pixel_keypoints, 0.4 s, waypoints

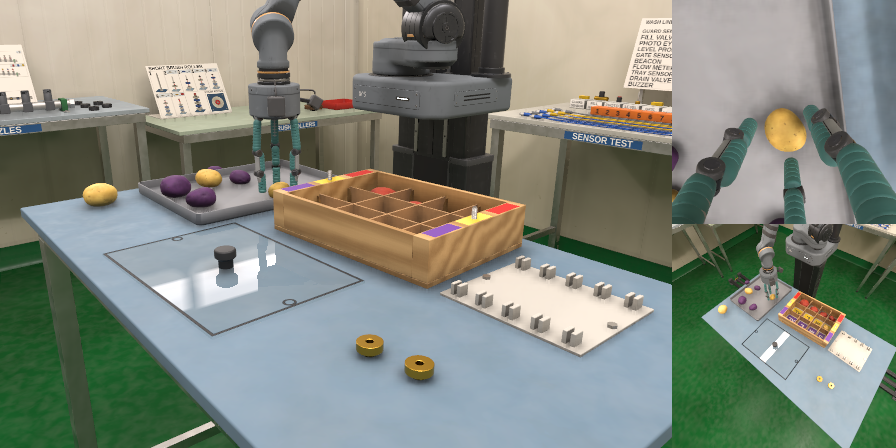R -120 -84 1200, 0 95 31, 93 11 -35, 56. Base. Camera 336, 0 -95 -32

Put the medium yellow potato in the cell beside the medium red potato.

R439352500434438495449440506 B500501500
